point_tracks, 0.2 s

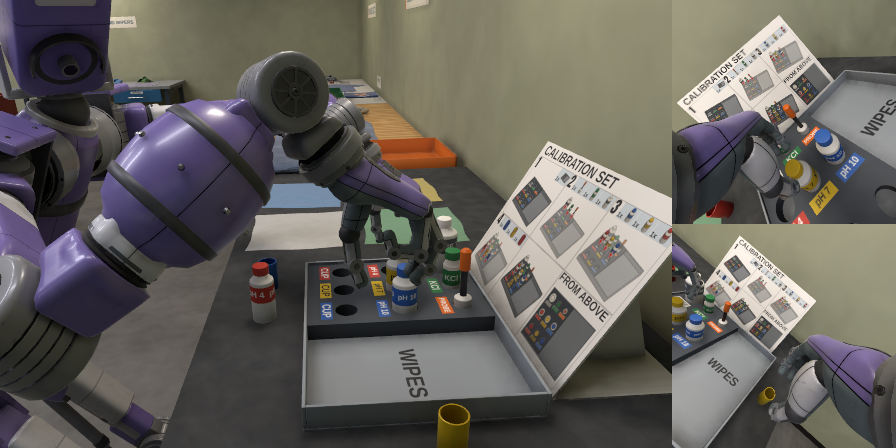R 56 52 549, 3 93 36, 98 -10 19, 44, tips 15 17 124, 24 76 125, 6 76 125, -10 40 66. L 109 22 900, 3 93 36, -98 -5 21, 45, tips 15 -17 125, 24 -76 126, 6 -77 125, -10 -40 66. Base. Camera 480, -3 -93 -36
0: (387.7, 163.4, 0.507)
1: (358.6, 274.9, 0.544)
2: (414.7, 267.8, 0.555)
3: (0.015, 0.017, 0.124)
4: (0.024, 0.076, 0.125)
5: (0.006, 0.076, 0.125)
6: (-0.010, 0.040, 0.066)
10: (397.5, 170.2, 0.857)
11: (378.2, 234.5, 0.907)
12: (414.8, 236.6, 0.893)
13: (0.015, -0.017, 0.125)
14: (0.024, -0.076, 0.126)
15: (0.006, -0.077, 0.125)
16: (-0.010, -0.040, 0.066)
base: (0.000, 0.000, 0.000)

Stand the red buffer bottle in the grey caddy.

0: (387.7, 163.1, 0.507)
1: (358.7, 274.6, 0.543)
2: (414.7, 267.5, 0.555)
4: (0.024, 0.075, 0.125)
5: (0.006, 0.077, 0.125)
10: (386.2, 161.1, 0.848)
11: (367.3, 226.5, 0.899)
12: (404.2, 228.8, 0.884)
